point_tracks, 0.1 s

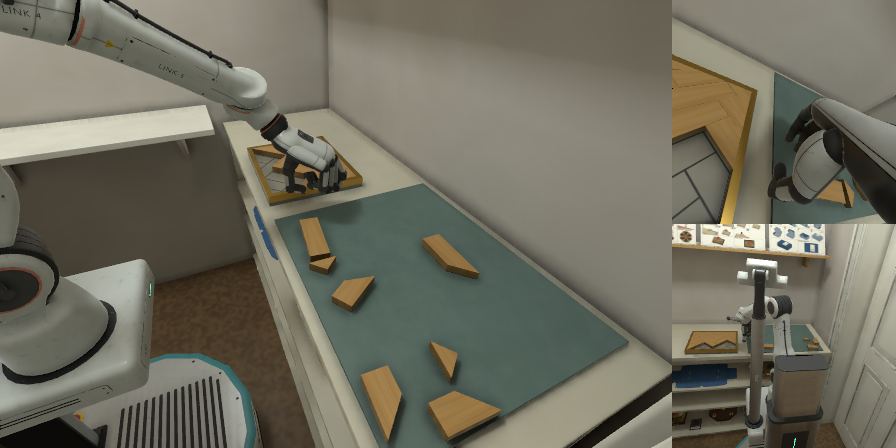R -54 -78 811, 0 79 62, 100 -2 2, 26, tips 24 33 155, 23 99 156, 9 62 106, -14 57 94, -30 55 84. Base. Camera 1326, 0 -79 -61
0: (312.2, 150.3, 0.736)
1: (305.6, 193.2, 0.810)
2: (323.3, 192.9, 0.811)
3: (0.024, 0.033, 0.155)
4: (0.023, 0.099, 0.156)
5: (0.009, 0.062, 0.106)
6: (-0.014, 0.057, 0.094)
7: (-0.030, 0.055, 0.084)
base: (0.000, 0.000, 0.000)

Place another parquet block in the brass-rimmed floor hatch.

0: (312.4, 161.3, 0.688)
1: (305.4, 206.6, 0.760)
2: (324.2, 205.1, 0.764)
4: (0.023, 0.099, 0.157)
6: (-0.015, 0.057, 0.094)
7: (-0.030, 0.054, 0.084)
